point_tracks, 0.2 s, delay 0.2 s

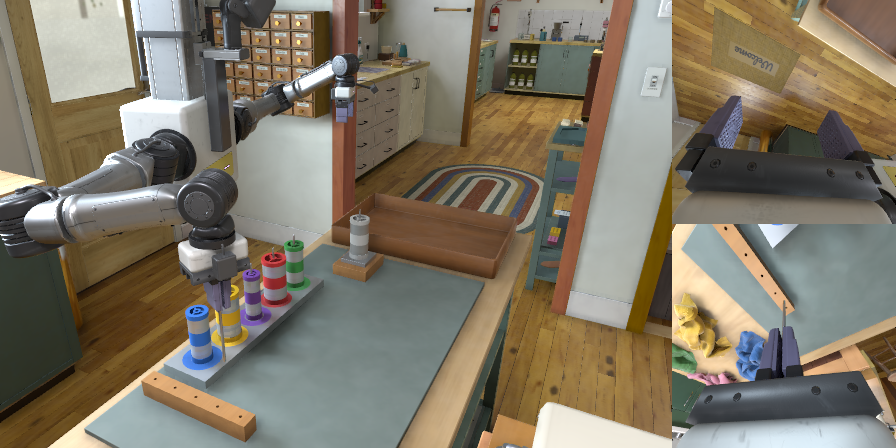R -189 120 828, 0 92 39, 80 -23 55, 3. L 32 -383 1816, 0 92 40, -21 39 -90, 94. Base. Camera 1513, 0 -92 -40
0: (210.8, 229.3, 0.781)
1: (210.8, 299.7, 0.822)
2: (224.0, 295.3, 0.834)
10: (344.6, 79.9, 1.768)
11: (340.9, 118.2, 1.765)
12: (347.3, 111.6, 1.867)
base: (0.000, 0.000, 0.000)

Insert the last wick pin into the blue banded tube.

0: (190.1, 188.0, 0.836)
1: (192.1, 255.3, 0.879)
2: (203.1, 252.2, 0.890)
10: (344.6, 79.9, 1.768)
11: (340.9, 118.1, 1.765)
12: (347.3, 111.6, 1.867)
